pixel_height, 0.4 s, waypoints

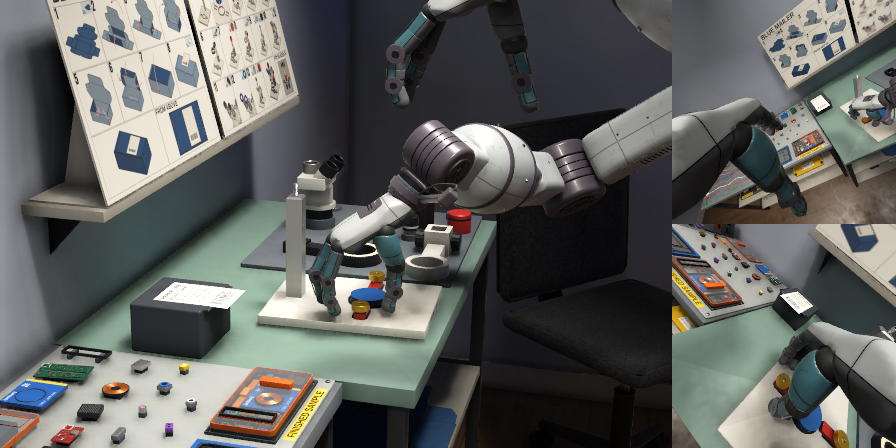R 44 617 1597, 0 100 0, -100 0 -8, 63, tips 22 15 153, 34 97 155, 9 99 155. L 151 236 1269, 0 100 0, 98 0 -22, 119, tips 22 14 152, 30 -130 154, 6 -130 154. Base. Camera 662, 0 30 96, 100 -1 0

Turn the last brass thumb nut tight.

R359300045500500500474t500515500i500488500m500488500 B500500500
